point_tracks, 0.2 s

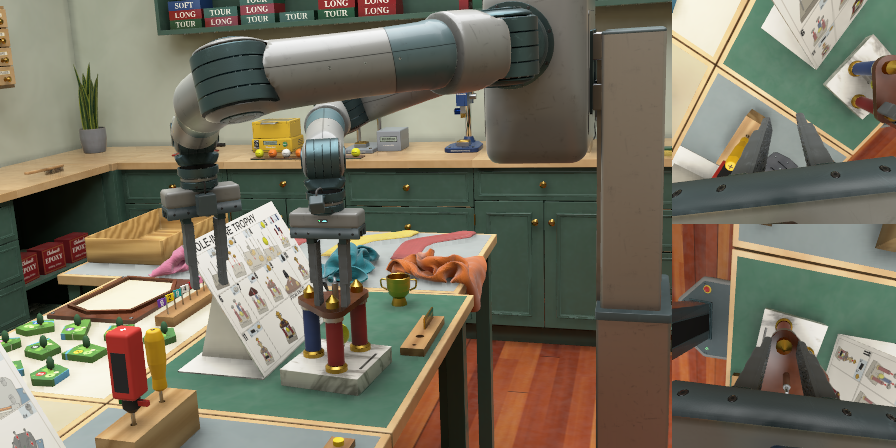R -7 137 1531, 6 97 22, -95 -1 31, 40. L -223 98 1471, 6 97 22, 91 -14 38, 39. Base. Camera 642, -6 -97 -22
0: (327.0, 234.1, 1.504)
1: (346.6, 298.5, 1.521)
2: (315.7, 297.2, 1.540)
10: (201.3, 211.9, 1.444)
11: (224.0, 275.9, 1.482)
12: (191.4, 281.5, 1.460)
base: (0.000, 0.000, 0.000)

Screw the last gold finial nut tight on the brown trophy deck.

0: (326.7, 234.2, 1.504)
1: (336.0, 298.2, 1.527)
2: (325.7, 297.6, 1.534)
10: (201.4, 211.8, 1.445)
11: (224.0, 275.8, 1.482)
12: (191.5, 281.4, 1.460)
